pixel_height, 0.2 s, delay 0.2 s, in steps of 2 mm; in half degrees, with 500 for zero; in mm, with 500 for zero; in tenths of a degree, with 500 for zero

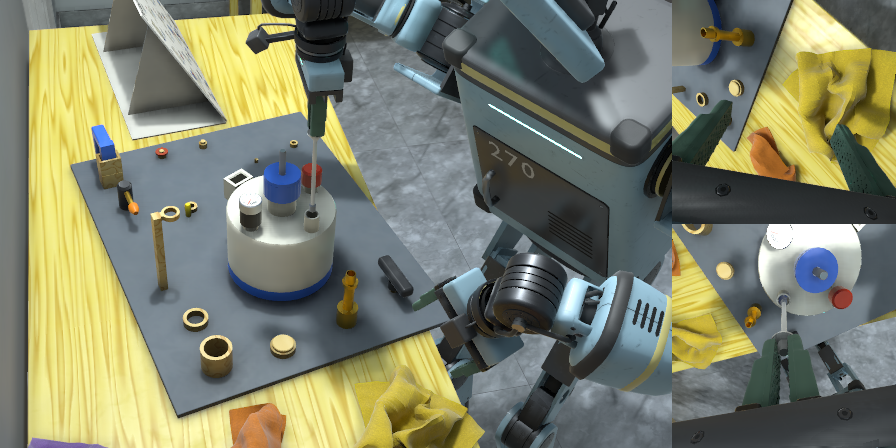R 15 745 1046, 1 100 1, -20 0 98, 9. L 192 881 770, -32 85 41, 53 53 -67, 90. Base. Camera 1911, 4 67 74, 100 -6 0

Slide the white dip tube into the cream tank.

R315128579500500500497 L441336515 B500500500
